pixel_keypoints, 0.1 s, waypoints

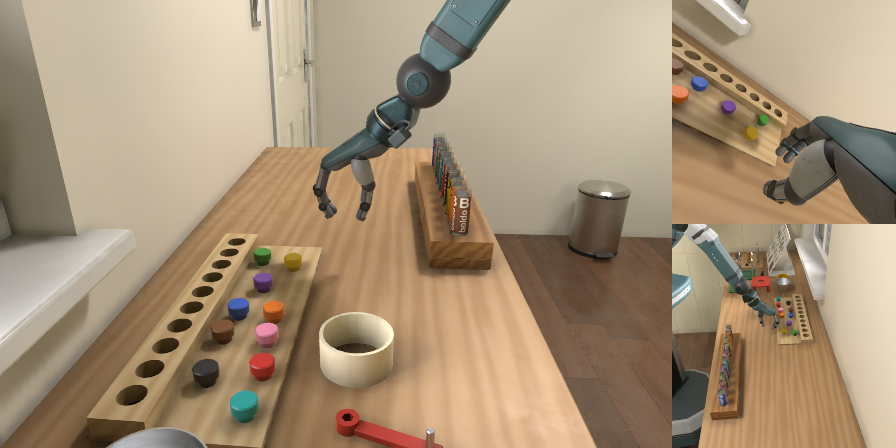R 16 -22 814, 1 92 39, -92 -14 36, 37, tips 15 21 125, 24 73 125, 6 73 126. Base. Camera 394, -1 -92 -39

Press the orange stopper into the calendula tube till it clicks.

R459430362484552376442547365t500499500i500500500m500500500 B500500500
